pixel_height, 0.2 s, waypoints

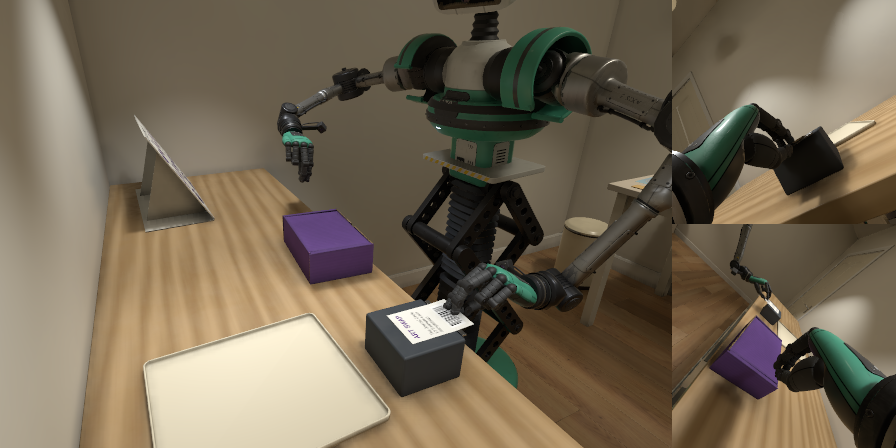R -85 316 1053, 1 89 -45, 39 -42 -82, 0, tips 15 41 124, 23 50 125, 7 50 125, -10 42 60, -21 40 55. L 201 395 565, -83 44 -35, 41 90 16, 0, tips 15 -41 123, 23 -53 126, 6 -53 124, -10 -41 57, -21 -40 52. Base. Camera 475, 0 39 92, 100 -1 0

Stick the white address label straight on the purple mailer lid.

R303176159t500503499i499498499m500498499r499500500l501500500 L459303088500500499500t502484494i498510496m499508496r499499499l500499499
